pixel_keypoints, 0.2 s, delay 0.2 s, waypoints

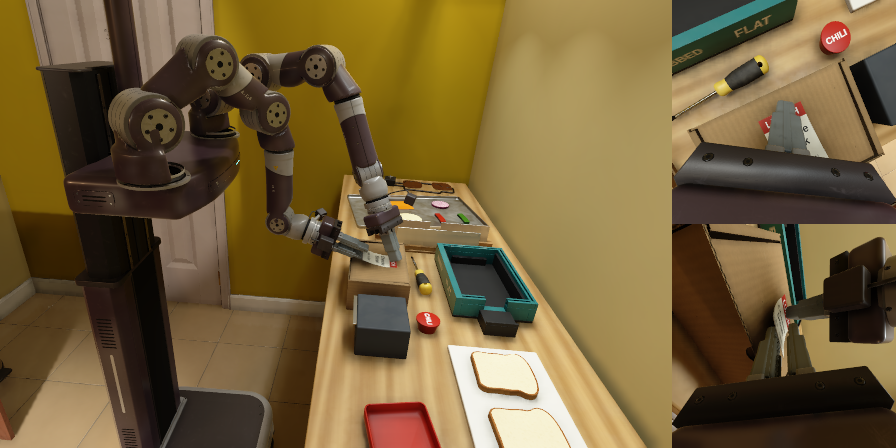R 66 69 1049, 93 36 7, 36 -83 -42, 14. L 150 82 1044, 32 94 10, -63 29 -72, 0. Base. Camera 606, 6 -91 -42

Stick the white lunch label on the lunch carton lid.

R472511494514544494519528494 L543482501555550501560546501 B500500500
